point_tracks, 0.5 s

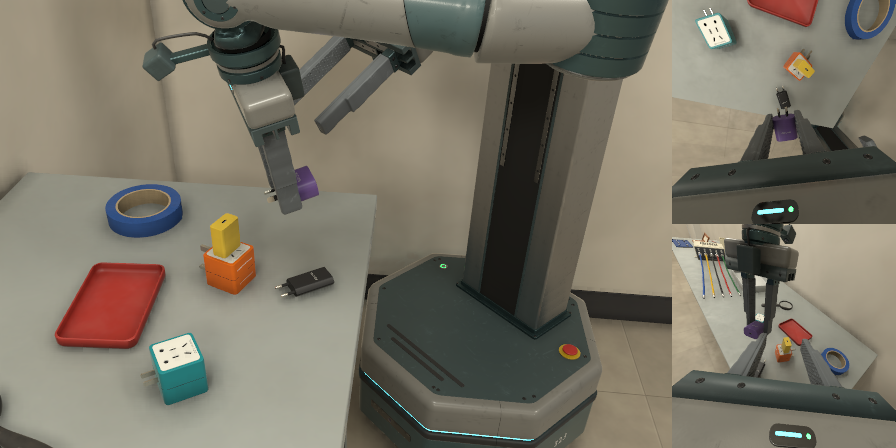R -36 -142 853, -68 71 -18, -66 -47 59, 64. L -61 -41 798, 14 69 71, -33 -64 69, 39. Camera 588, 0 -83 -56
0: (370.4, 44.3, 0.875)
1: (327.9, 121.6, 0.828)
2: (285.3, 96.3, 0.877)
10: (260.0, 103.6, 0.713)
11: (275.9, 172.8, 0.818)
12: (290.1, 203.4, 0.777)

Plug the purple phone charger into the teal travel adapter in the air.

0: (410.6, 65.7, 0.884)
1: (365.3, 129.4, 0.819)
2: (320.4, 102.3, 0.868)
10: (261.2, 75.6, 0.723)
11: (275.6, 148.2, 0.827)
12: (299.7, 166.9, 0.798)
